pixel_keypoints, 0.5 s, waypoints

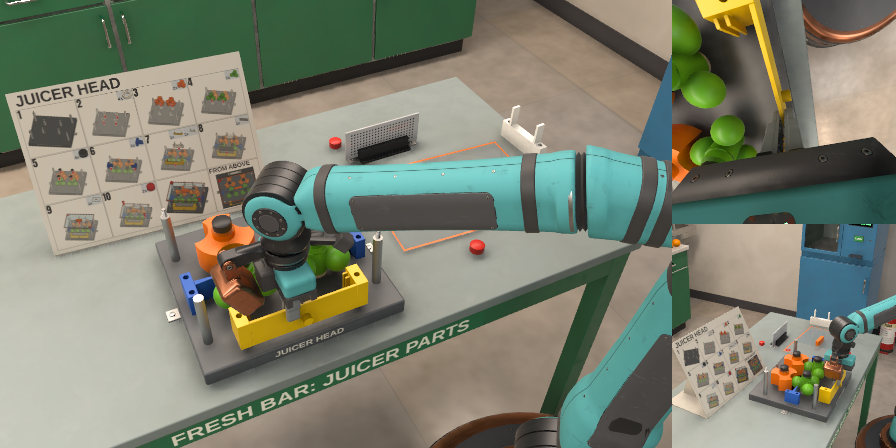R -69 133 1024, 1 73 68, 42 62 -67, 4. Base. Camera 884, -1 -73 -68

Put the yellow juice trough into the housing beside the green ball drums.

R449553507453627505457639508 B500500500
